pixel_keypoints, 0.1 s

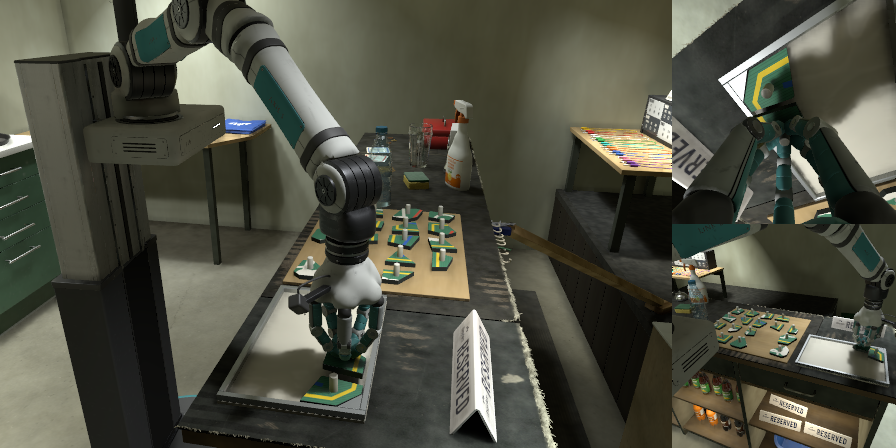R 14 182 751, -1 93 38, 7 -38 92, 8, tips 0 -11 146, 11 -4 146, 8 10 146, -7 10 146, -11 -3 147. Base. Camera 505, 0 -93 -38

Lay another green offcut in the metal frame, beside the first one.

R510579503508691508508679498t500508495i489504494m493490493r507490493l512505493
